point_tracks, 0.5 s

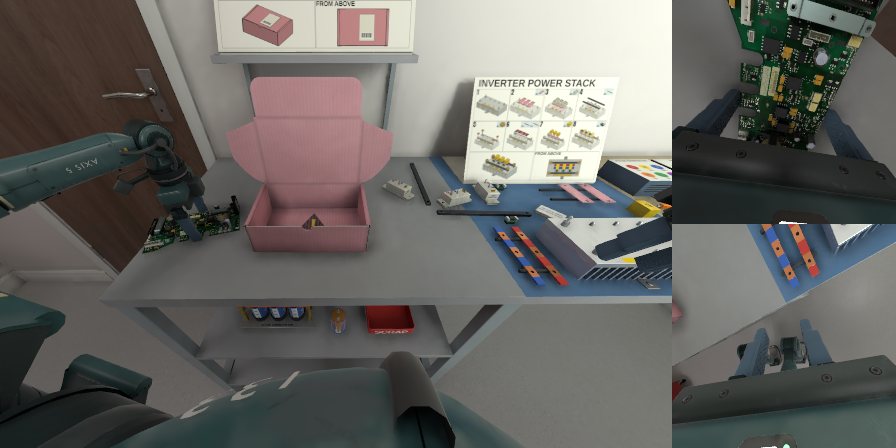R 375 41 285, -9 50 86, 95 30 -8, 40. L -343 -7 561, 4 74 68, -30 -64 71, 103. Base. Head 15 42. Camera 1183, 0 -74 -67
0: (811.3, 199.4, 0.181)
1: (605.4, 247.9, 0.287)
2: (654.9, 262.6, 0.283)
10: (173.0, 178.5, 0.480)
11: (201.2, 205.8, 0.605)
12: (194.4, 237.0, 0.517)
base: (0.000, 0.000, 0.000)
head: (0.261, 0.733)

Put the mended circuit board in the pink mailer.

0: (811.5, 199.2, 0.181)
1: (605.4, 247.8, 0.287)
2: (655.0, 262.5, 0.282)
10: (153.1, 147.2, 0.424)
11: (189.4, 185.8, 0.544)
12: (178.3, 213.6, 0.465)
